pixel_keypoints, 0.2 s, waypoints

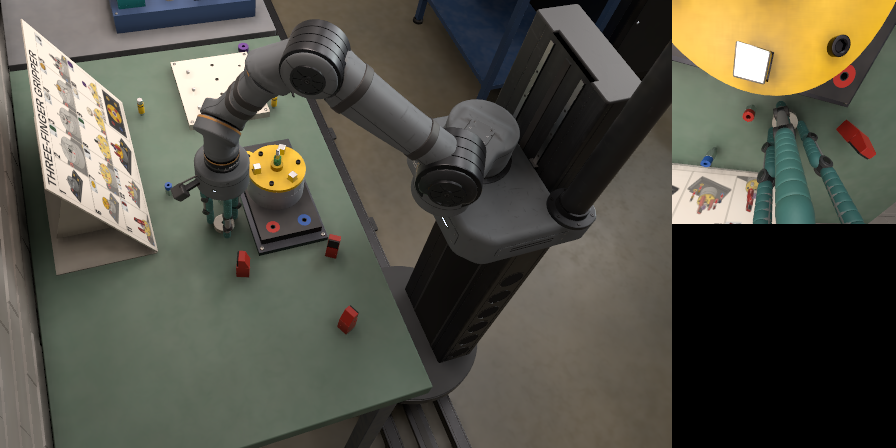R -232 -6 1330, -12 56 82, 97 23 -1, 40. Base. Camera 1138, 12 -56 -82

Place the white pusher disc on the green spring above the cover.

R387428481376478482400487483 B500499500
